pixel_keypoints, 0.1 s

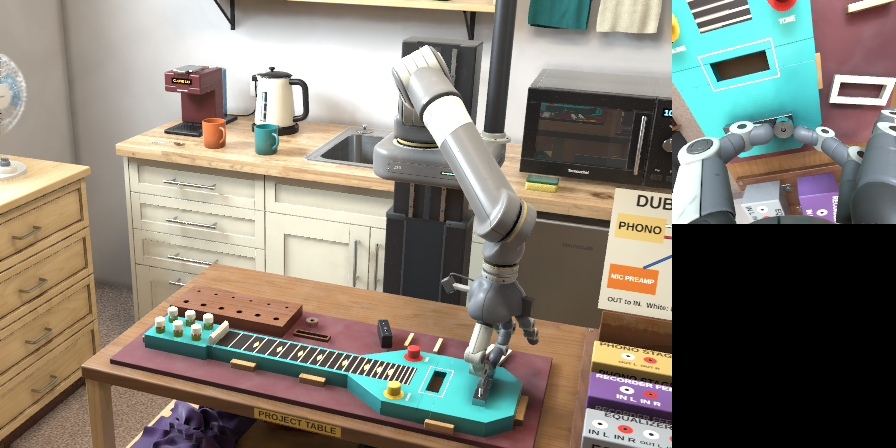R 274 254 1441, -3 94 35, 57 -27 77, 23, tips 0 -25 157, 30 123 159, 0 22 160, -30 124 157. Base. Camera 809, 2 -94 -35

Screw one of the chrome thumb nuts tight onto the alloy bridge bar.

R657620500646717502655704499t500500500i500503497m500500500r500500500 B500500500
